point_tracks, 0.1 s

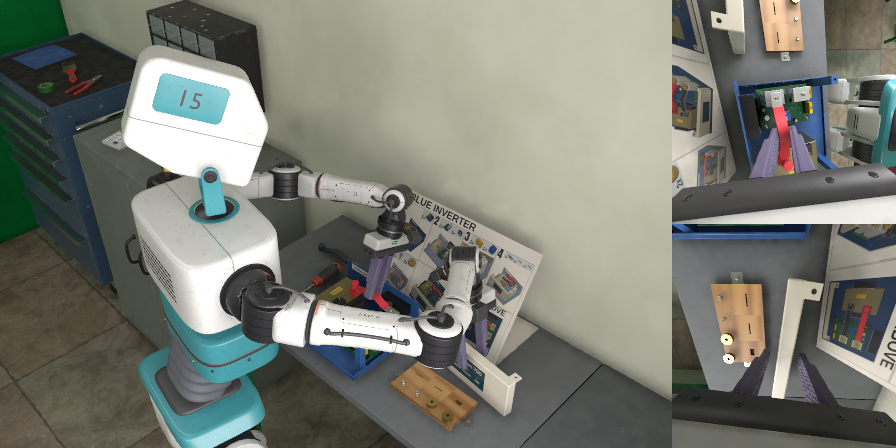R 316 310 1627, 14 89 43, 82 -36 46, 52. L 94 173 1767, -21 91 36, -68 13 -72, 20. Base. Camera 1285, -4 -82 -58
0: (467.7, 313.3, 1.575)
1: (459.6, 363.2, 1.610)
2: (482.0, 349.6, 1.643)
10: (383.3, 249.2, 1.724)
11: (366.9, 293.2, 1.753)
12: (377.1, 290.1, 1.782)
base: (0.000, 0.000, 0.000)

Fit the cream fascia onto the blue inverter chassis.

0: (467.7, 313.5, 1.574)
1: (465.9, 359.6, 1.619)
2: (475.8, 353.5, 1.634)
10: (383.4, 249.3, 1.724)
11: (369.5, 292.5, 1.760)
12: (374.6, 290.9, 1.775)
